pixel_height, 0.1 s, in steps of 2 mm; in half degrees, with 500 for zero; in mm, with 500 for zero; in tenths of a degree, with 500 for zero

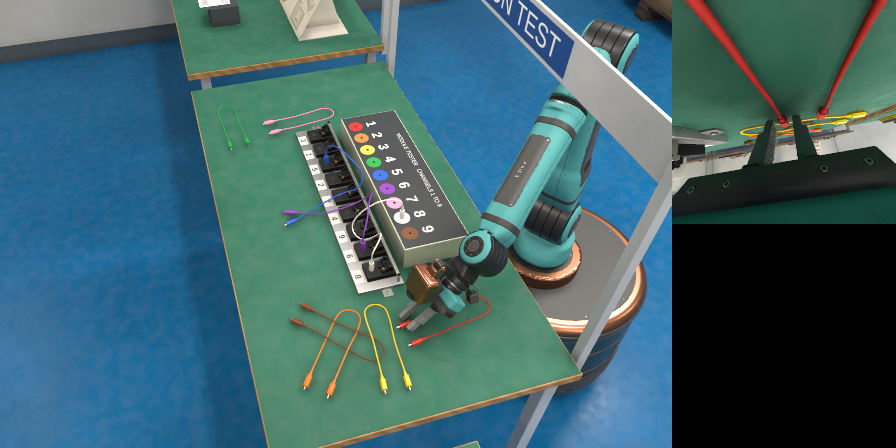R 163 1145 797, -69 64 -33, 42 0 -91, 24. Base. Camera 1962, 0 72 69, 100 0 0

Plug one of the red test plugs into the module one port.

R408319409500500500476 B500500500
